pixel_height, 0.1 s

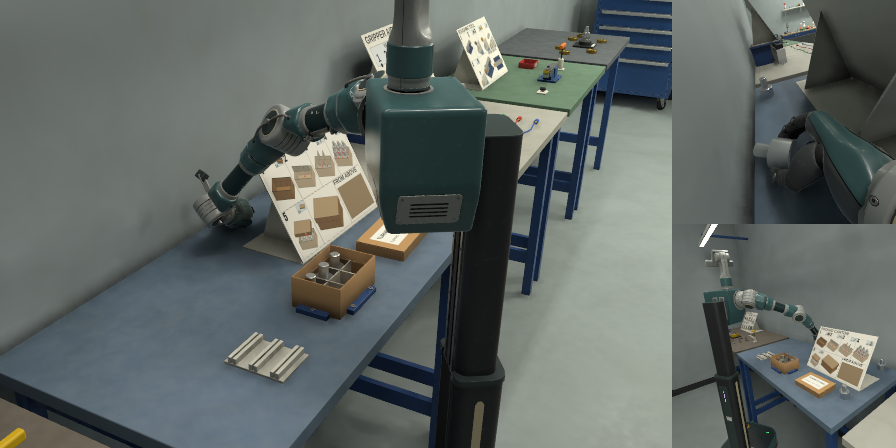R -294 850 1819, -35 66 67, 85 -7 52, 44, tips 14 19 124, 24 77 125, 7 78 125, -10 42 57, -22 41 52. Base. Camera 878, 0 43 90, 100 0 0

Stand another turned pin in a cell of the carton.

R226218033500503501485t503525494i499488498m499488497r499501498l500500500 B500500500
